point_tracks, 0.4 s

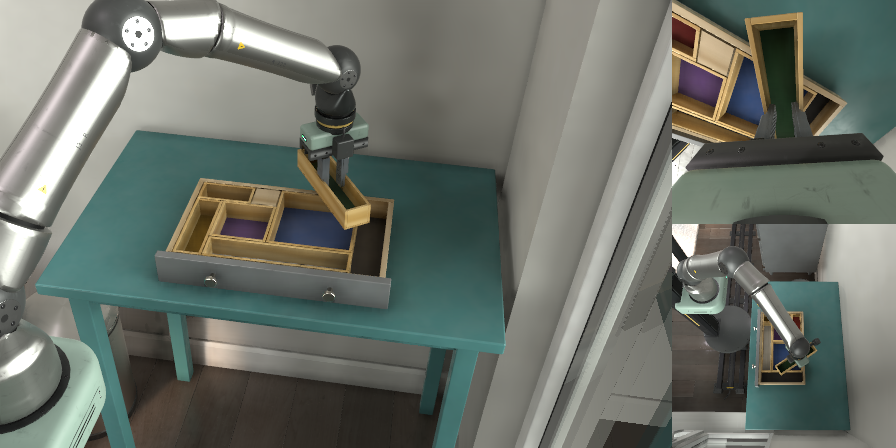R -6 -78 1299, -3 76 64, 90 -26 35, 22. Camera 884, 4 -77 -64
0: (333.7, 123.3, 1.221)
1: (320.9, 182.6, 1.291)
2: (341.9, 177.1, 1.306)

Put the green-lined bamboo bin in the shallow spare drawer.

0: (358.0, 138.4, 1.187)
1: (340.3, 196.4, 1.261)
2: (368.1, 194.7, 1.268)
